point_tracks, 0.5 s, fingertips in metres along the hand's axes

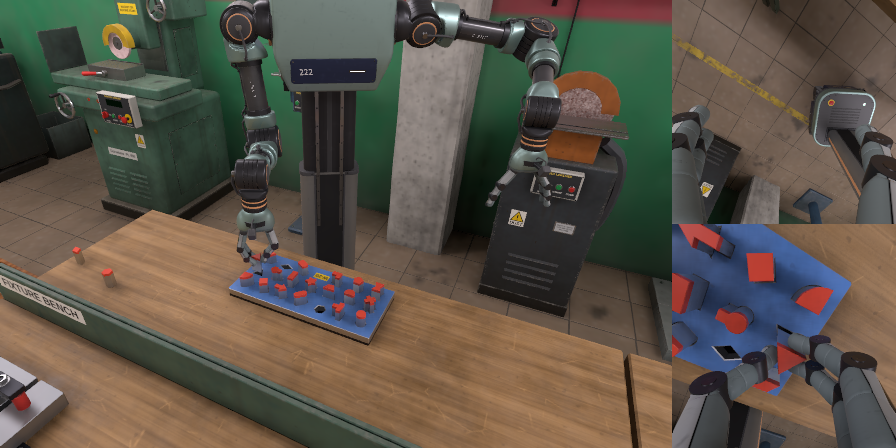R -199 86 1101, -3 85 52, -99 2 -10, 5, tips 0 -12 145, 12 12 146, -12 9 146. L 475 -62 1118, -1 85 53, -100 4 -7, 126, tips 0 75 145, 12 -74 147, -12 -74 147. Base. Camera 730, 0 -85 -53
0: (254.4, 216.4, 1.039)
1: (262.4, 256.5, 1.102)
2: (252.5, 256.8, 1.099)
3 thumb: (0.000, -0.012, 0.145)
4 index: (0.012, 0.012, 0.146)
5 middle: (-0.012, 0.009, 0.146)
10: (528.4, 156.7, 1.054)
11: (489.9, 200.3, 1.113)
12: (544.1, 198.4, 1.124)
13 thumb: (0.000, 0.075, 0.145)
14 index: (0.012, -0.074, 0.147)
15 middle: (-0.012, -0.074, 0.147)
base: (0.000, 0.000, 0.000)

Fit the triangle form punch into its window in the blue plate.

0: (255.5, 221.1, 1.047)
1: (262.3, 260.8, 1.110)
2: (254.4, 261.1, 1.108)
3 thumb: (0.000, -0.002, 0.141)
4 index: (0.012, 0.003, 0.142)
5 middle: (-0.012, 0.001, 0.143)
10: (528.6, 156.7, 1.055)
11: (490.1, 200.3, 1.114)
12: (544.2, 198.5, 1.124)
